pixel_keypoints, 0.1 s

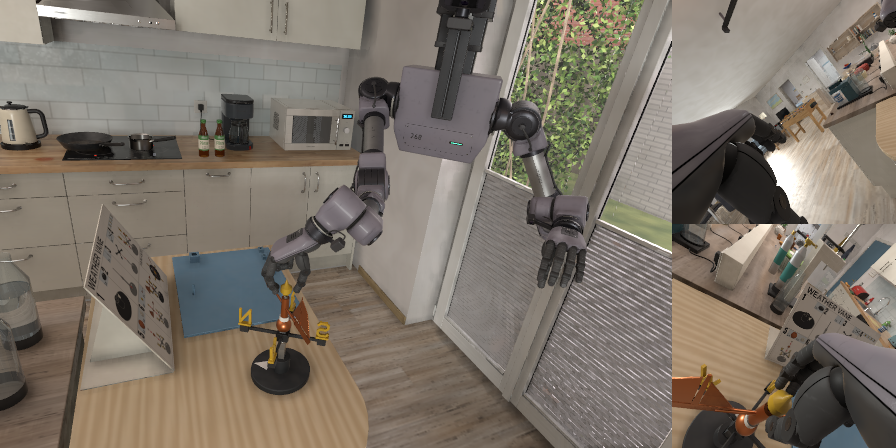R -109 139 903, -10 90 42, -99 -6 -12, 30, tips 14 24 124, 22 70 125, 5 69 125, -11 41 61, -28 39 55. L 450 123 884, -35 93 -9, 36 22 90, 96, tips 15 12 123, 26 -105 124, 5 -106 125, -16 -106 122, -40 -102 103. Base. Camera 765, 11 -90 -42

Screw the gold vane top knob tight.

R453521500461588513437597487t500500500i500499500m500501500r500500504l500499504 L722506500 B500500500
